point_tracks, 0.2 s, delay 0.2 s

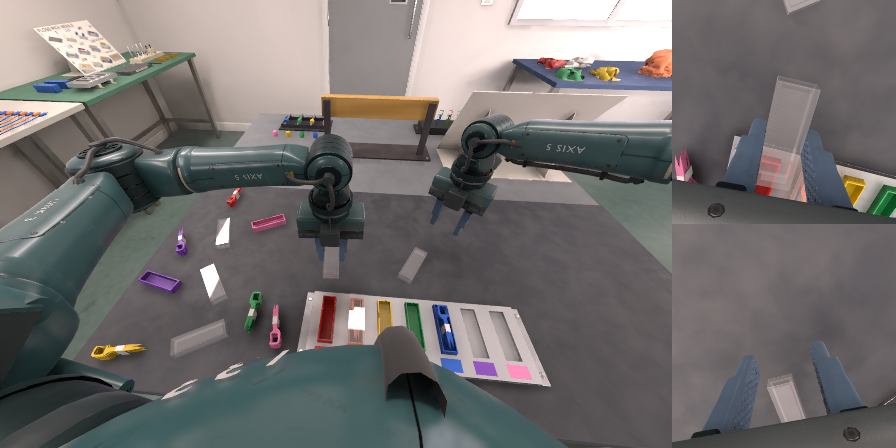R 251 0 549, -1 70 71, 77 46 -45, 44. L -9 60 484, 0 69 72, 100 2 -2, 30. Base. Head 13 46. Camera 467, 0 -70 -72
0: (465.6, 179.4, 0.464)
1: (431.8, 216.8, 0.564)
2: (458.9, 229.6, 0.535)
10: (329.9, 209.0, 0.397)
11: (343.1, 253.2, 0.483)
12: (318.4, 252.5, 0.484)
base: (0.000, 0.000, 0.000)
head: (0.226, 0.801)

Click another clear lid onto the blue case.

0: (465.6, 179.6, 0.464)
1: (431.8, 216.9, 0.564)
2: (458.9, 229.7, 0.536)
10: (394.9, 233.5, 0.360)
11: (394.6, 276.8, 0.446)
12: (372.2, 275.6, 0.448)
